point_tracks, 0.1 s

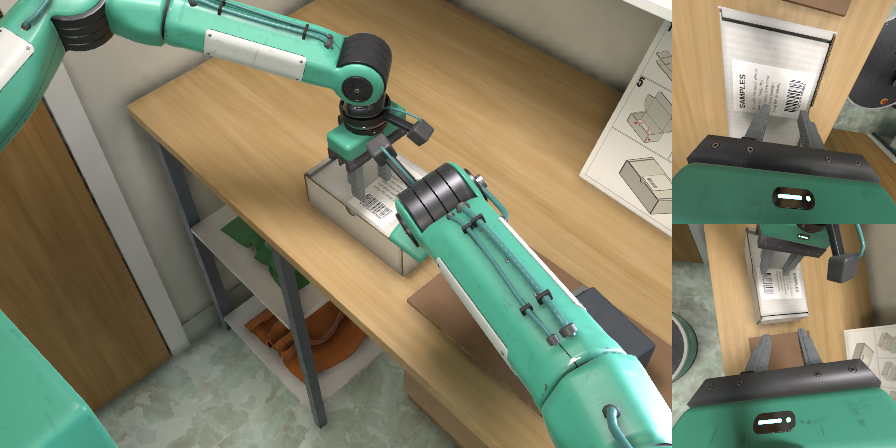R 118 -11 953, 7 2 100, 61 -79 -2, 40. L 53 -64 1118, 9 65 76, -75 55 -38, 43. Base. Camera 909, -9 -65 -76
0: (434.2, 210.7, 0.833)
1: (413.3, 233.1, 0.954)
2: (442.4, 195.9, 0.952)
10: (365.4, 119.9, 1.027)
11: (354.9, 191.5, 1.106)
12: (385.5, 169.4, 1.130)
base: (0.000, 0.000, 0.000)

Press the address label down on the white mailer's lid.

0: (433.0, 210.5, 0.832)
1: (412.4, 232.8, 0.952)
2: (441.5, 195.5, 0.951)
10: (338.4, 91.2, 1.019)
11: (327.4, 167.1, 1.095)
12: (363.1, 142.5, 1.123)
